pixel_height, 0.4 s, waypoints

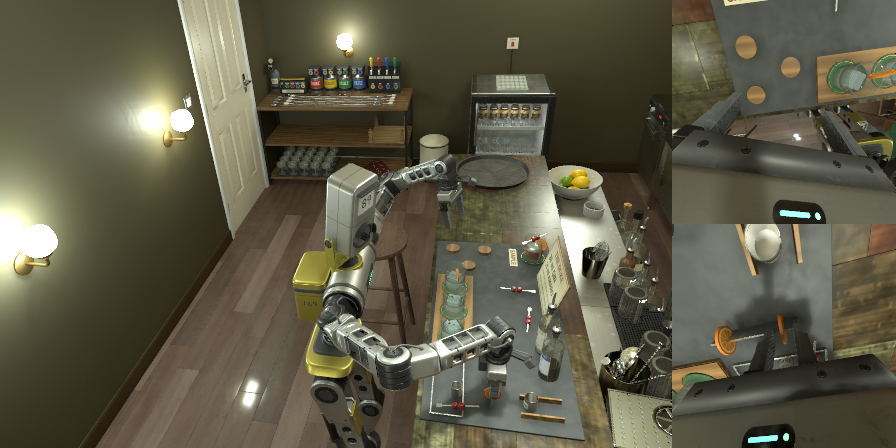R 334 1182 972, 0 100 0, -21 0 -98, 26. L 348 1045 1631, 18 98 -12, -54 0 -84, 110. Base. Camera 1249, -4 54 84, 100 8 0

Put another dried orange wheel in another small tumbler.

R492388064500501500500 L454216204 B500500500
